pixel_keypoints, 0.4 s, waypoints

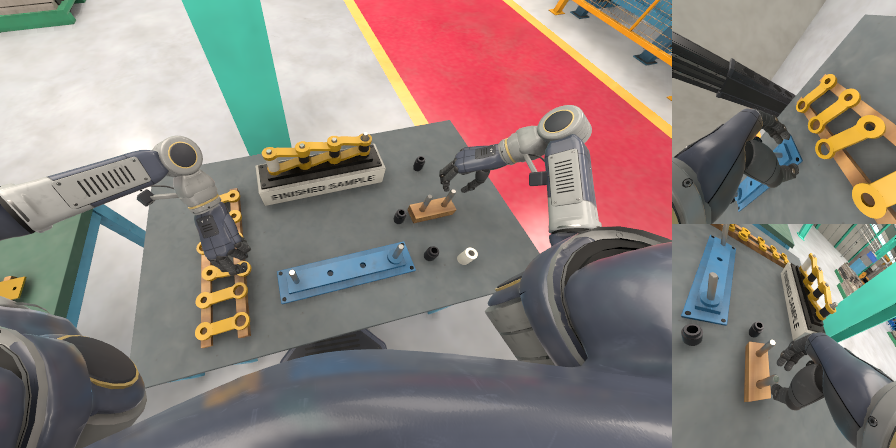R 323 -99 662, 0 47 88, -96 -24 13, 29, tips 15 25 124, 23 69 125, 6 69 125, -10 40 66, -21 39 60. L -224 70 569, 24 41 88, -20 -86 46, 40, tips 15 -19 125, 23 -75 126, 6 -75 125, -10 -40 66, -22 -39 60. Base. Head -9 62. Camera 660, 0 -47 -88

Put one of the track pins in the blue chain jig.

R641396499629447499607440500t500500500i500500500m500500500r500500500l500500500 L343533582382541567380580564t500501500i500499500m500499500r500500500l500500500 B500500500
